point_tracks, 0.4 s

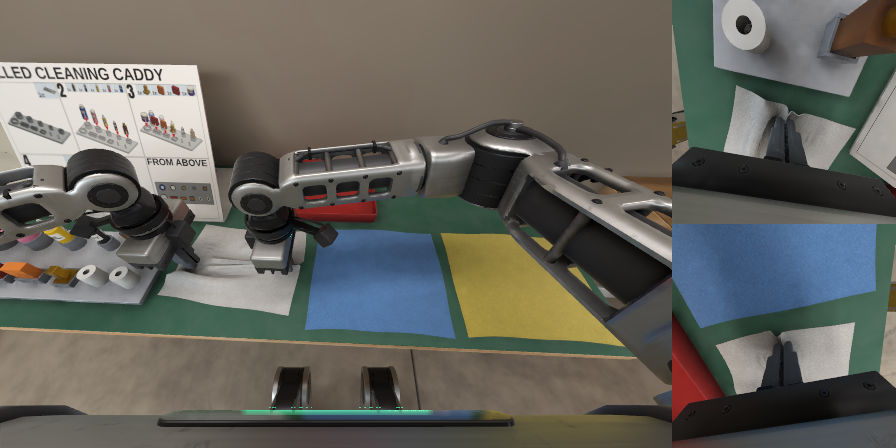R -95 78 444, 0 60 80, -5 80 -60, 2. L -286 72 449, 0 61 80, 6 -79 60, 2. Base. Head 0 52. Camera 411, 0 -62 -79
0: (273.2, 226.6, 0.348)
1: (287.2, 258.1, 0.451)
2: (285.2, 268.4, 0.437)
10: (150.3, 222.9, 0.354)
11: (192.0, 255.0, 0.456)
12: (187.1, 265.0, 0.442)
base: (0.000, 0.000, 0.000)
head: (0.000, 0.907)

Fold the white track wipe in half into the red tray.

0: (273.5, 221.6, 0.342)
1: (287.6, 255.5, 0.444)
2: (285.6, 264.8, 0.431)
10: (145.6, 218.1, 0.347)
11: (188.8, 252.2, 0.449)
12: (184.2, 261.3, 0.437)
